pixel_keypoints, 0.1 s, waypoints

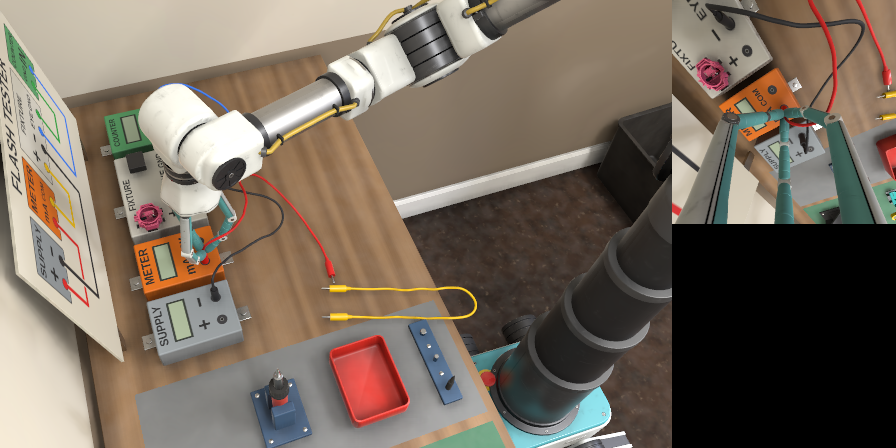R -212 39 1037, -7 55 83, 75 58 -32, 0, tips 0 -6 199, 6 2 199, -6 4 199. Base. Camera 981, 5 -55 -84

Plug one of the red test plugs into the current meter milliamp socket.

R364484522365536524382557517t500518494i479489491m522486491 B500500500
